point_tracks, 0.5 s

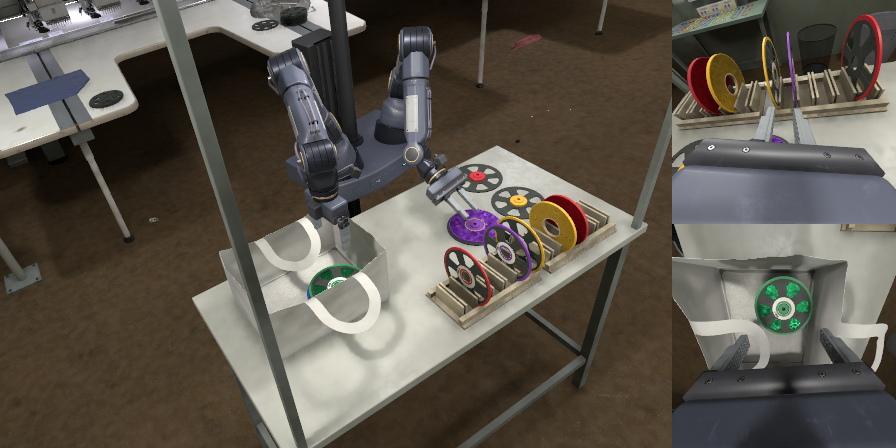R -11 25 1304, 12 76 63, 62 44 -65, 103. L 370 -36 1468, 61 74 -30, -79 59 -15, 26. Base. Camera 1051, -11 -76 -63
0: (324.1, 194.1, 1.228)
1: (315.6, 221.9, 1.344)
2: (346.2, 244.8, 1.264)
10: (439.6, 179.1, 1.504)
11: (462.3, 214.8, 1.464)
12: (474.7, 205.1, 1.471)
base: (0.000, 0.000, 0.000)

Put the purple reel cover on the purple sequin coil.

10: (447.4, 181.5, 1.488)
11: (468.5, 216.5, 1.433)
12: (481.1, 209.5, 1.449)
